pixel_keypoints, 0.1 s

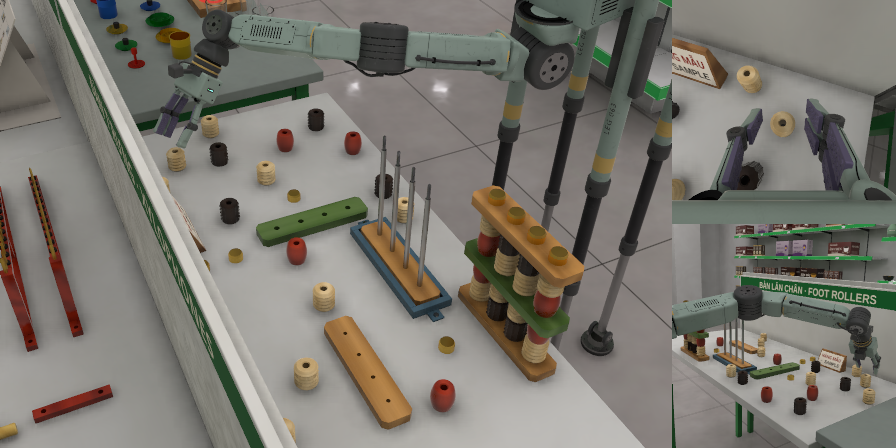R -349 -194 1682, -45 88 14, -71 -45 54, 55. Base. Camera 1021, 0 -77 -64

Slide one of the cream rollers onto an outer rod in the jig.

R362292501 B500500500
